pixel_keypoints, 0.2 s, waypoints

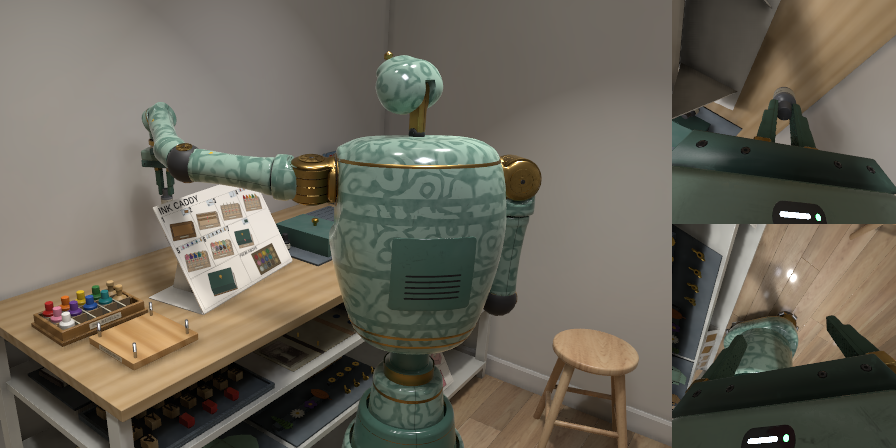R 359 295 1886, -2 95 32, 99 -2 10, 110. L -491 -97 1757, -1 93 37, -98 -7 16, 17. Base. Camera 1573, 2 -95 -32

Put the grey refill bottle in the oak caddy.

R617587500594641500634639500 L327388500328448500335448501 B491510500
